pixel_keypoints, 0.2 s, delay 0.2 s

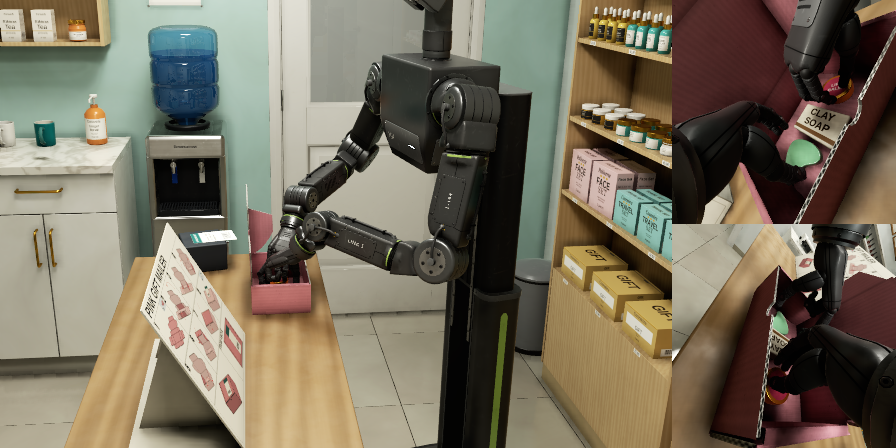R -130 128 1906, -17 94 29, -25 25 -94, 14, tips 12 24 105, 20 51 105, 5 51 105, -8 34 55, -18 33 50. L -131 150 1806, -7 94 32, 94 17 -29, 57, tips 13 -4 104, 20 -74 105, 5 -74 105, -8 -34 56, -18 -33 50. Base. Camera 768, 1 -95 -32

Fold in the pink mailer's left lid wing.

R455514505451577508444586500t508484501i500501500m500500500r500500500l501500500 L451501495461580494428566494t500500500i500500500m501500500r500500500l500500500 B500500500
